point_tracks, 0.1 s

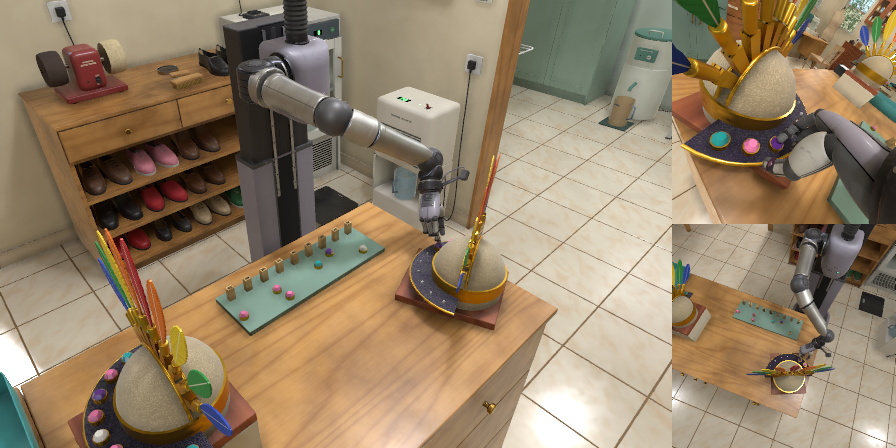R 272 31 1245, 32 86 40, -43 51 -74, 16, tips 13 19 105, 14 58 104, 5 37 62, -8 34 55. Base. Camera 839, -1 -81 -58
0: (427.9, 194.6, 1.197)
1: (440.9, 231.3, 1.259)
2: (437.2, 238.7, 1.232)
3: (0.013, 0.019, 0.105)
4: (0.014, 0.058, 0.104)
5: (0.005, 0.037, 0.062)
6: (-0.008, 0.034, 0.055)
base: (0.000, 0.000, 0.000)

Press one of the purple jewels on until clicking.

0: (427.4, 199.7, 1.205)
1: (439.9, 235.3, 1.270)
2: (436.2, 243.0, 1.243)
3: (0.013, 0.019, 0.104)
4: (0.011, 0.060, 0.106)
